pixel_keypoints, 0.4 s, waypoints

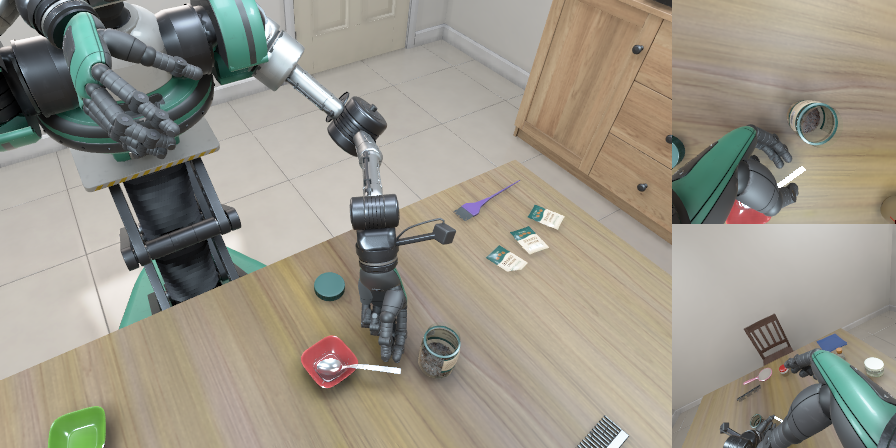R -171 -137 534, 86 37 36, -3 73 -68, 96, tips 15 -12 123, 21 106 124, 4 106 125, -13 107 122, -28 104 102. L 83 199 756, -10 95 -28, -30 -30 -91, 27, tips 15 -26 124, 23 -68 125, 6 -68 125, -10 -40 66, -22 -39 59. Camera 737, 0 -70 -72

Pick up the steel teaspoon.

R230232500 L555596497547710494554711500t500500500i500500500m501500500r500500500l500500500
